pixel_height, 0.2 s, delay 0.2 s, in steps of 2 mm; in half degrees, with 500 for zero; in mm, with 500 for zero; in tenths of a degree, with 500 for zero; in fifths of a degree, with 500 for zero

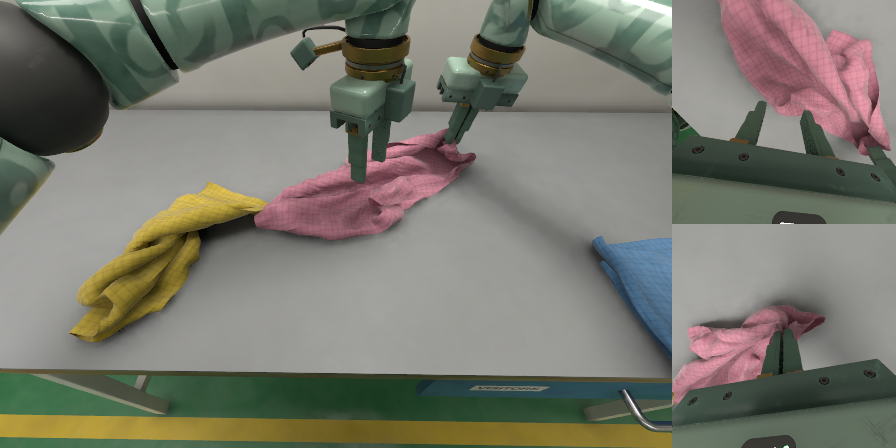R 214 263 452, -7 99 10, 100 7 0, 2. L 47 233 327, 4 100 -1, 57 -2 82, 47. Base. Head 0 48. Camera 485, 0 74 67, 100 0 0

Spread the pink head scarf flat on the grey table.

R457131113501520507498 L383166120501499502500 B500500500
